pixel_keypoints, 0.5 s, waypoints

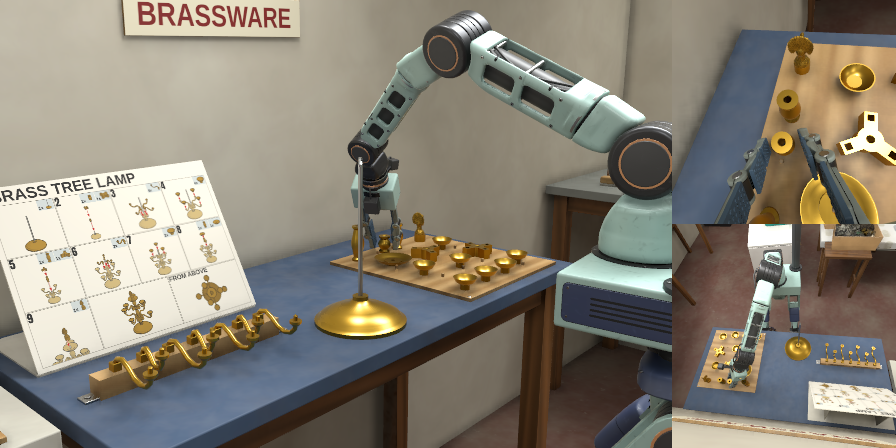R 112 36 1696, 16 71 68, 95 7 -30, 43. Base. Camera 460, -1 -97 -23

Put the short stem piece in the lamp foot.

R540465500540521498554523503
